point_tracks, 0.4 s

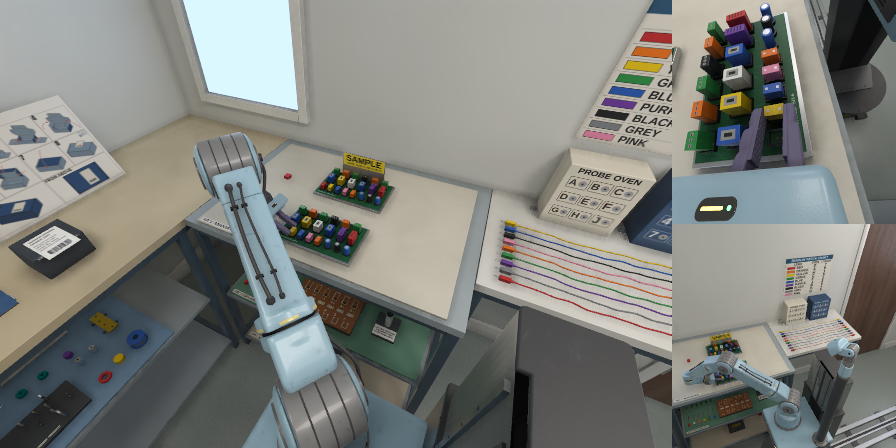R -137 16 838, 80 60 3, -45 62 -65, 21. Base. Head -63 43. Camera 626, 0 -73 -68
0: (251.8, 202.8, 0.835)
1: (290.1, 224.3, 0.852)
2: (282.1, 233.4, 0.825)
base: (0.000, 0.000, 0.000)
head: (-1.099, 0.751)

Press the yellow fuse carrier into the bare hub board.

0: (252.2, 203.6, 0.837)
1: (288.3, 227.5, 0.848)
2: (284.4, 232.0, 0.835)
